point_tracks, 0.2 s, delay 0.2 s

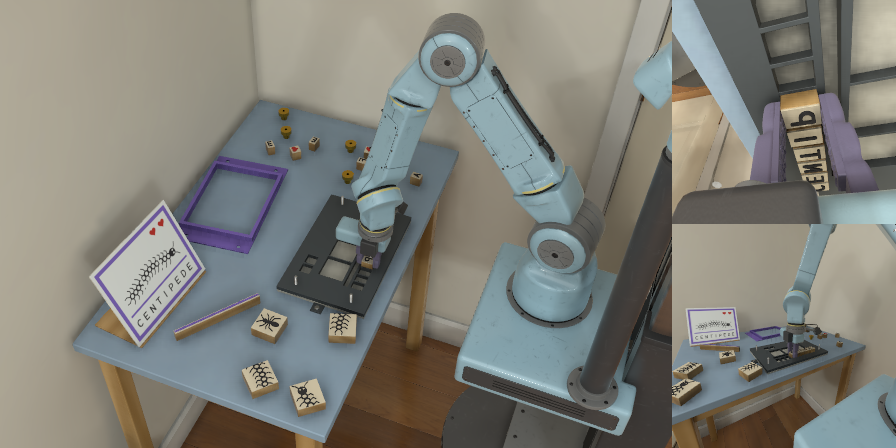R 78 76 1735, 0 69 72, -92 -28 26, 23. Base. Camera 1331, 0 -70 -72
0: (374.9, 219.3, 1.649)
1: (382.7, 263.0, 1.730)
2: (363.0, 257.0, 1.741)
base: (0.000, 0.000, 0.000)

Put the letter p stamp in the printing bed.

0: (374.9, 217.2, 1.644)
1: (386.4, 262.3, 1.723)
2: (359.7, 254.1, 1.739)
